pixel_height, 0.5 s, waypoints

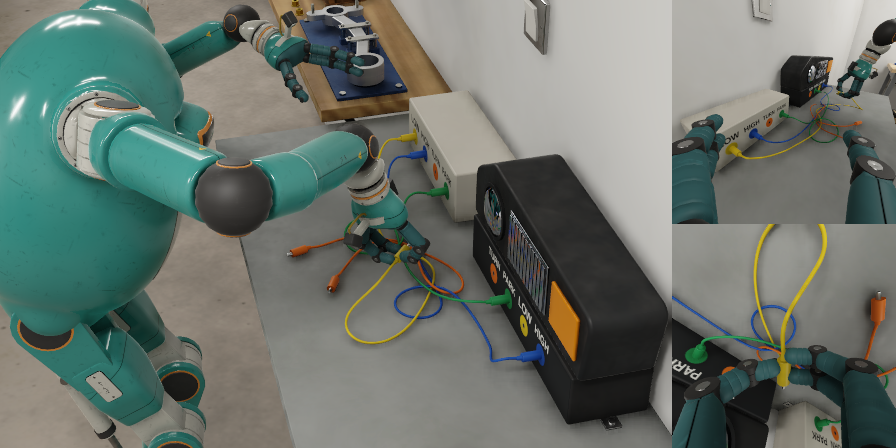R 61 1017 1422, 29 95 15, -81 16 56, 4, tips 0 -12 129, 12 9 130, -12 11 131. L -47 920 1859, 72 22 -66, -68 2 -73, 126, tips 0 75 145, 12 -74 147, -12 -74 147. Base. Camera 1097, -2 55 83, 100 4 0

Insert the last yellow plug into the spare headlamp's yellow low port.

R430285074504541512496t500524481i500481487m500478485 L329079177 B500500500
